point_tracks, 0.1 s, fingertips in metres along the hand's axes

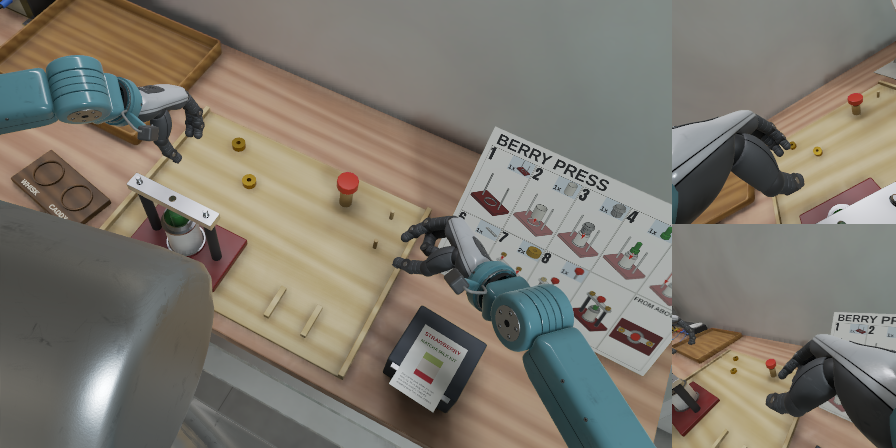R 99 36 843, -74 12 66, 31 -81 50, 15, tips 15 25 125, 15 68 126, 7 44 74. L -240 -128 946, 13 59 80, -40 77 -50, 39, tips 15 -20 124, 21 -74 125, 4 -74 126. Camera 960, 5 -51 -86
0: (481.7, 239.3, 0.764)
1: (401.8, 258.8, 0.834)
2: (408.1, 238.0, 0.852)
3 thumb: (0.015, 0.025, 0.125)
4 index: (0.015, 0.068, 0.126)
5 middle: (0.007, 0.044, 0.074)
10: (156.0, 83.4, 0.850)
11: (173.9, 155.3, 0.931)
12: (193.5, 129.1, 0.960)
13 thumb: (0.015, -0.020, 0.124)
14 index: (0.021, -0.074, 0.125)
15 middle: (0.004, -0.074, 0.126)

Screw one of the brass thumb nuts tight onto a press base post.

0: (481.8, 239.4, 0.764)
1: (401.8, 258.9, 0.834)
2: (408.1, 238.0, 0.852)
3 thumb: (0.015, 0.026, 0.125)
5 middle: (0.006, 0.044, 0.074)
10: (180.5, 71.1, 0.888)
11: (192.3, 139.8, 0.972)
12: (209.2, 114.5, 1.002)
15 middle: (0.004, -0.073, 0.125)
